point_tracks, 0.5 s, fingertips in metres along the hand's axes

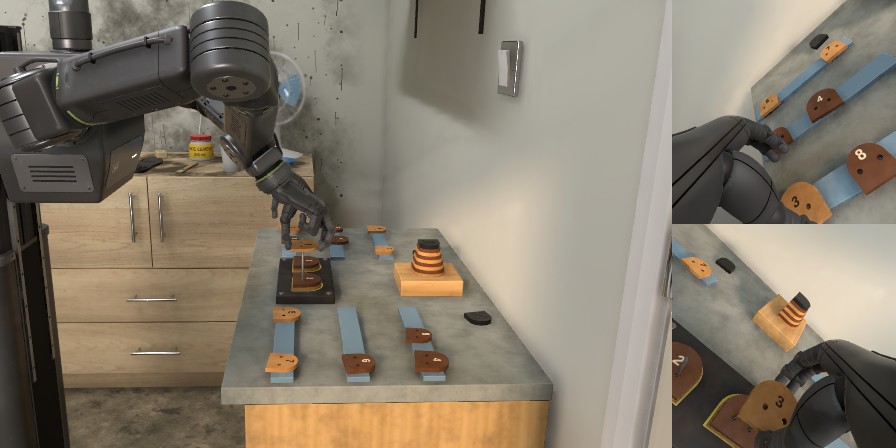R -52 34 1099, -3 96 26, 100 1 5, 42, tips 12 11 105, 20 65 105, 5 66 105, -8 35 47, -18 35 43. L -99 -25 1447, -2 96 27, -99 3 -16, 66, tips 13 0 105, 20 -79 105, 5 -79 106, -8 -34 55, -18 -33 50. Base. Camera 423, 2 -96 -27
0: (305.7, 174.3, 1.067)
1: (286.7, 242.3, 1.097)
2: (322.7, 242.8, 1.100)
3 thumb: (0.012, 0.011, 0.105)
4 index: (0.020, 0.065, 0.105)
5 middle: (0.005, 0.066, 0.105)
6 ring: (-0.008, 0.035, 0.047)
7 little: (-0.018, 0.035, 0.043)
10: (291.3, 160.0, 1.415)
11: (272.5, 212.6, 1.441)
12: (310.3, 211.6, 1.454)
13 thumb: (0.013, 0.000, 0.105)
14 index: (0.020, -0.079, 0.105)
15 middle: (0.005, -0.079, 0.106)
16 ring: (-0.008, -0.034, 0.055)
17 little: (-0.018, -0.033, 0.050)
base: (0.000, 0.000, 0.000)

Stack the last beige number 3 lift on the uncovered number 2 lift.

0: (306.6, 178.8, 1.073)
1: (292.1, 246.4, 1.104)
2: (319.4, 246.7, 1.107)
3 thumb: (0.014, 0.024, 0.103)
4 index: (0.019, 0.058, 0.104)
5 middle: (0.005, 0.059, 0.103)
6 ring: (-0.009, 0.035, 0.047)
7 little: (-0.018, 0.035, 0.042)
10: (289.4, 162.4, 1.438)
11: (271.1, 214.4, 1.462)
12: (308.5, 212.9, 1.478)
13 thumb: (0.013, 0.001, 0.105)
15 middle: (0.005, -0.078, 0.106)
